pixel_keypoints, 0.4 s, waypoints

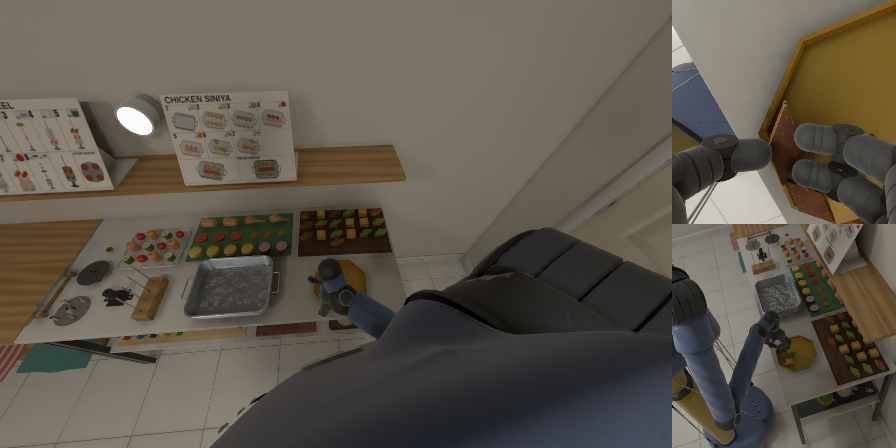R -19 310 901, 0 63 78, 41 -71 57, 16, tips 0 -21 158, 15 17 160, -15 18 160. Base. Head -29 52. Camera 949, 0 -62 -78

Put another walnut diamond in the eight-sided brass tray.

R494598513493619516495612507t500505498i500496498m500496498 B500500500 E501500
